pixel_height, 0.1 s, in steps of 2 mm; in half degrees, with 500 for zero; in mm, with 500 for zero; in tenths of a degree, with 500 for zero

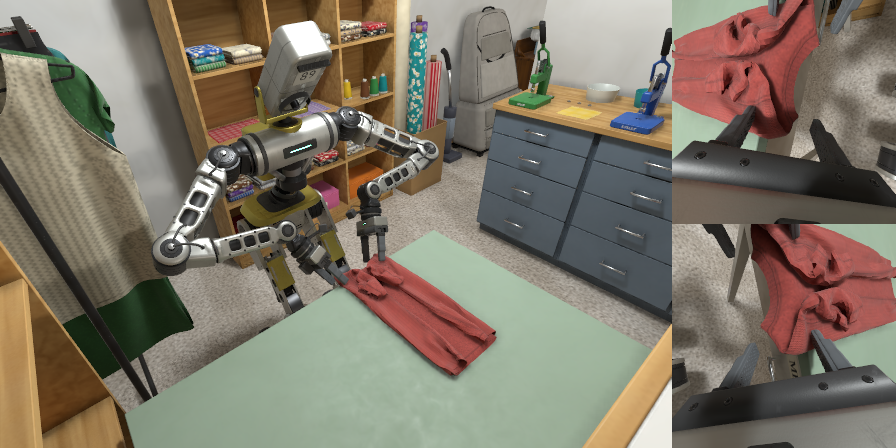R -49 751 796, 66 73 -18, 49 -60 -64, 74. L 65 750 885, 1 73 -68, -49 59 64, 76. Base. Camera 1523, -4 57 82, 100 7 0

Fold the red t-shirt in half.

R337279388501500501483 L374257388501500500482
